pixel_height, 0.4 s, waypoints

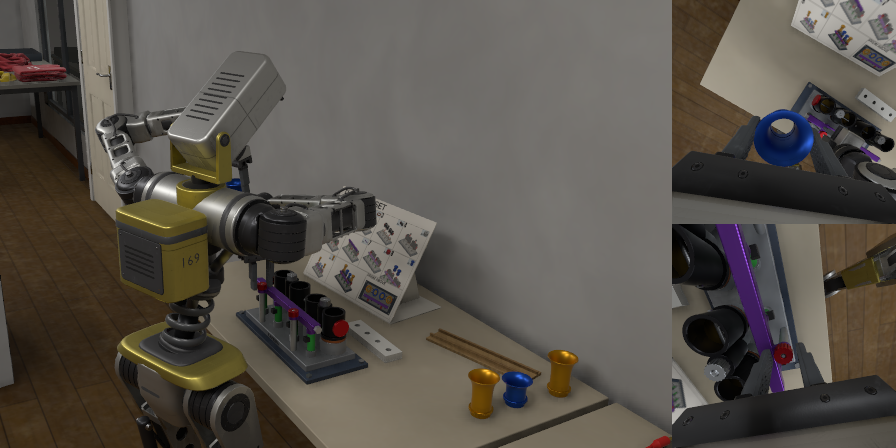R -174 794 1817, 0 100 -1, -86 0 -52, 33. L -254 580 1967, 12 98 13, 76 0 -65, 65. Base. Camera 931, 1 33 95, 100 -2 0

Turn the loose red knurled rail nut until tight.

R261282137500524500467 L235186351500500500490 B500500500
